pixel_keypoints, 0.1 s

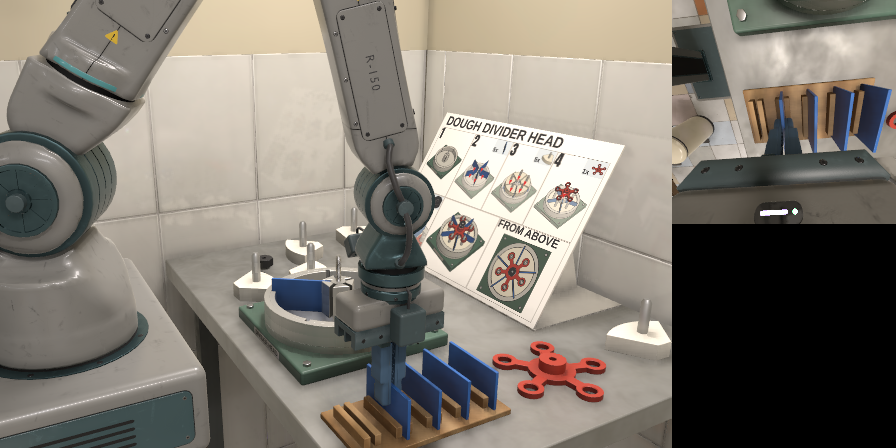R 58 185 722, 0 95 30, 88 -14 45, 3. Base. Camera 1257, 0 -96 -30

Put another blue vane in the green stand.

R552569494543722496557716493 B500500500
